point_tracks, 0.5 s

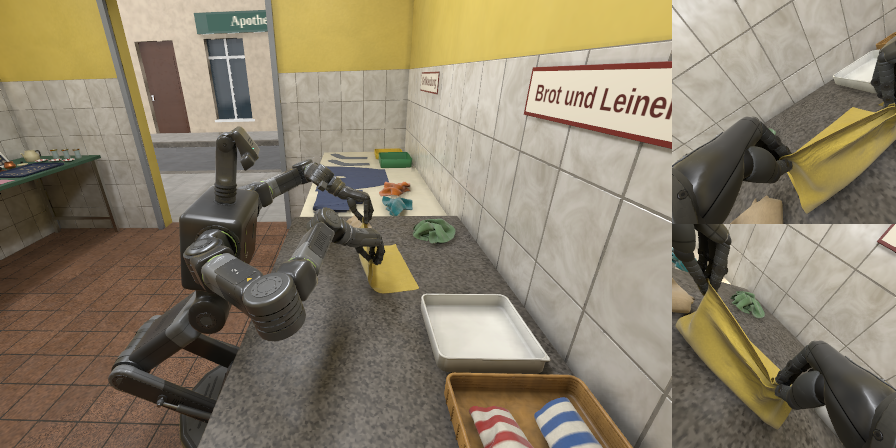R 108 101 1000, 28 78 55, 87 -46 20, 0, tips 13 39 125, 22 49 125, 5 50 126, -12 47 122, -28 49 109. L 103 -12 1183, 31 93 19, -93 26 25, 0, tips 13 -42 124, 21 -51 126, 1 -51 126, -13 -47 121, -28 -49 110. Base. Camera 604, -3 -91 -41
0: (361.3, 225.6, 0.933)
1: (367.9, 258.0, 0.998)
2: (373.5, 254.9, 1.002)
3: (0.013, 0.039, 0.125)
4: (0.022, 0.049, 0.125)
5: (0.005, 0.050, 0.126)
6: (-0.012, 0.047, 0.122)
7: (-0.028, 0.049, 0.109)
10: (353.8, 187.7, 1.159)
11: (361.1, 220.3, 1.185)
12: (366.5, 218.8, 1.180)
13: (0.013, -0.042, 0.124)
14: (0.021, -0.051, 0.126)
15: (0.001, -0.051, 0.126)
16: (-0.013, -0.047, 0.121)
17: (-0.028, -0.049, 0.110)
base: (0.000, 0.000, 0.000)

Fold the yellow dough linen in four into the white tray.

0: (372.5, 226.5, 0.944)
1: (373.3, 260.1, 1.006)
2: (379.5, 258.2, 1.009)
3: (0.019, 0.076, 0.106)
4: (0.019, 0.028, 0.115)
5: (0.005, 0.039, 0.120)
6: (-0.012, 0.048, 0.122)
7: (-0.028, 0.050, 0.109)
10: (364.7, 190.5, 1.168)
11: (366.6, 223.5, 1.196)
12: (372.1, 222.9, 1.192)
13: (0.020, -0.077, 0.106)
14: (0.019, -0.029, 0.116)
15: (0.005, -0.039, 0.120)
